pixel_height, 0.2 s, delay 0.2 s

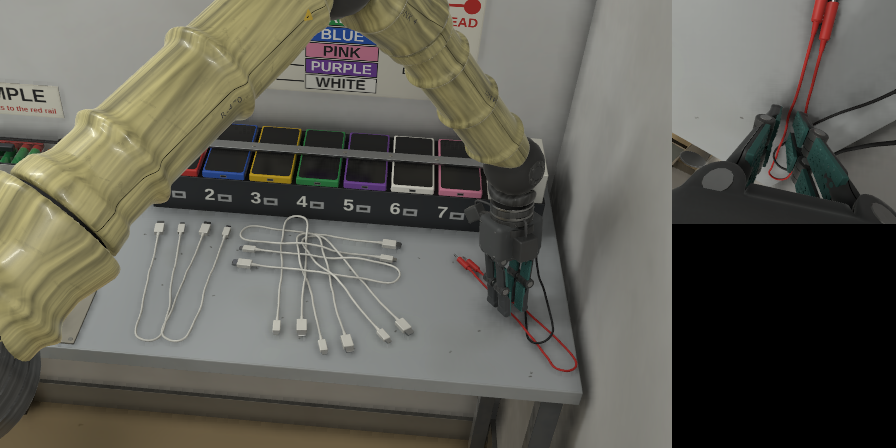R 297 940 954, 9 98 -17, 91 -1 41, 18. Base. Camera 974, 2 64 77, 100 -3 0

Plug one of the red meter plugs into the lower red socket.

R497303022500488500500 B500500500
